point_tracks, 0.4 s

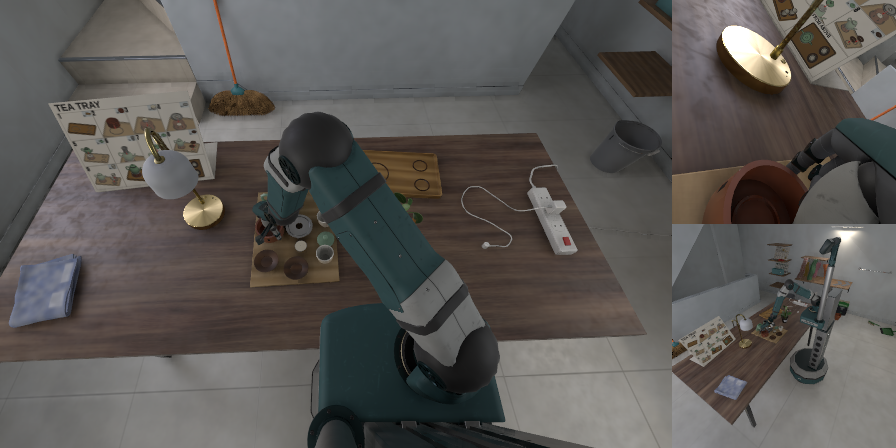R -218 6 926, 0 50 87, -67 -64 37, 63, tips 15 -7 124, 15 99 125, 6 44 75. Base. Head 0 60. Camera 848, 0 -50 -87
0: (259.2, 204.1, 0.822)
1: (275.3, 233.2, 0.911)
2: (260.2, 216.6, 0.942)
3: (0.015, -0.007, 0.124)
4: (0.015, 0.099, 0.125)
5: (0.006, 0.044, 0.075)
base: (0.000, 0.000, 0.000)
head: (0.002, 1.047)

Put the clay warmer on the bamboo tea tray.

0: (259.2, 204.1, 0.822)
1: (273.4, 231.0, 0.915)
2: (262.0, 218.6, 0.938)
3: (0.015, 0.010, 0.126)
4: (0.015, 0.083, 0.127)
5: (0.006, 0.044, 0.072)
